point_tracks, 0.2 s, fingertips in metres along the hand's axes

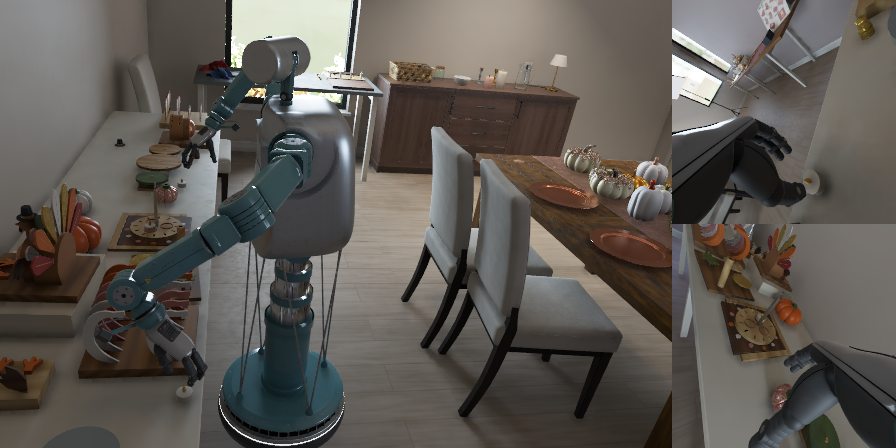R -511 -232 2045, -11 89 44, -70 24 -67, 96, tips 15 -12 123, 21 106 124, 4 106 125. L -332 320 1155, -3 80 60, -93 -24 27, 44, tips 15 -17 125, 24 -76 126, 7 -76 125. Base. Camera 907, 11 -89 -43
0: (200.1, 131.0, 1.992)
1: (213.2, 159.2, 2.084)
2: (186.5, 164.2, 2.006)
3 thumb: (0.015, -0.012, 0.123)
4 index: (0.021, 0.106, 0.124)
5 middle: (0.004, 0.106, 0.125)
10: (171.4, 334.4, 1.083)
11: (167.0, 367.8, 1.164)
12: (192.7, 377.2, 1.146)
13 thumb: (0.015, -0.017, 0.125)
14 index: (0.024, -0.076, 0.126)
15 middle: (0.007, -0.076, 0.125)
base: (0.000, 0.000, 0.000)

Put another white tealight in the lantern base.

0: (200.1, 130.9, 1.992)
1: (213.2, 159.1, 2.083)
2: (186.5, 164.1, 2.006)
10: (172.9, 340.2, 1.095)
11: (168.2, 372.9, 1.175)
12: (193.6, 382.4, 1.158)
15 middle: (0.007, -0.077, 0.125)
